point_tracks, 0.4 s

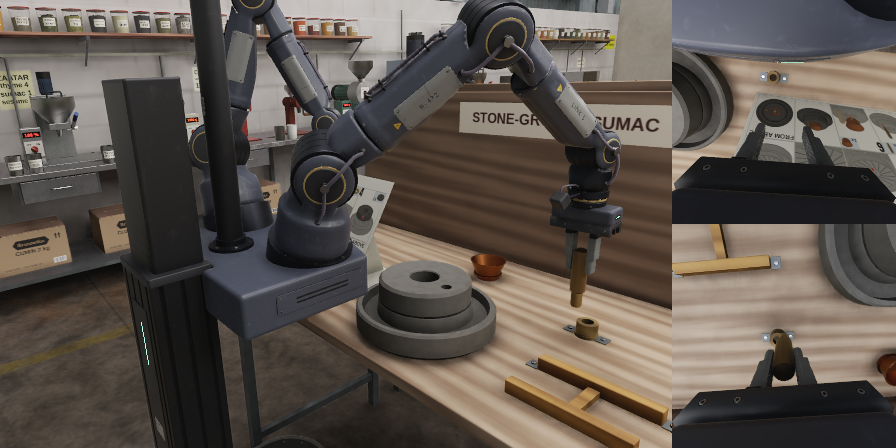R 469 78 941, 5 95 29, -62 -20 76, 27. L -10 -21 1205, 4 96 29, -62 -21 76, 52. Base. Camera 521, -4 -96 -29
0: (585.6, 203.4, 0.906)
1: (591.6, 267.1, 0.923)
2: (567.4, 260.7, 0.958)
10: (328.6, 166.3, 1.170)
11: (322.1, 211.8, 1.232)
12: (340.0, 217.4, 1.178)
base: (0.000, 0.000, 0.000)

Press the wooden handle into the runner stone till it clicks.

0: (533.4, 184.6, 0.898)
1: (533.7, 247.5, 0.926)
2: (524.0, 245.0, 0.941)
10: (328.4, 166.2, 1.170)
11: (322.0, 211.7, 1.232)
12: (339.9, 217.4, 1.177)
